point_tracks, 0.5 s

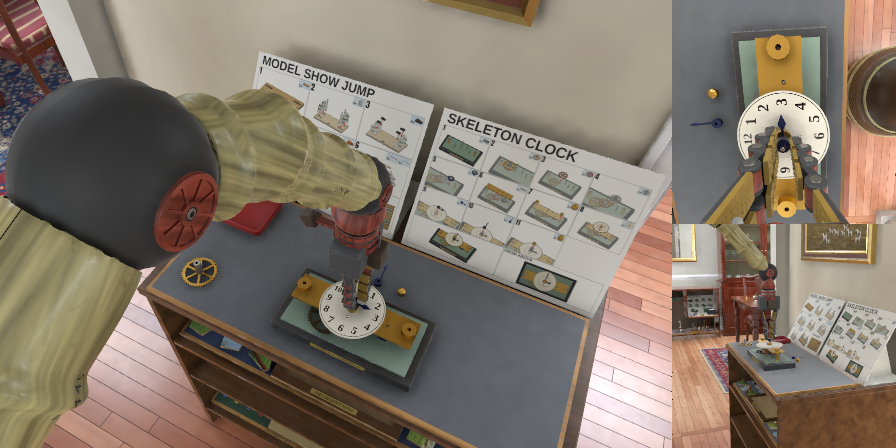R 30 124 893, -1 63 77, -46 69 -57, 13. Base. Camera 895, 1 -64 -77
0: (354.6, 253.9, 0.800)
1: (356.3, 287.3, 0.902)
2: (347.8, 302.0, 0.883)
base: (0.000, 0.000, 0.000)

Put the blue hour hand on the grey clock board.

0: (363.0, 229.5, 0.772)
1: (363.1, 268.0, 0.873)
2: (355.8, 280.6, 0.857)
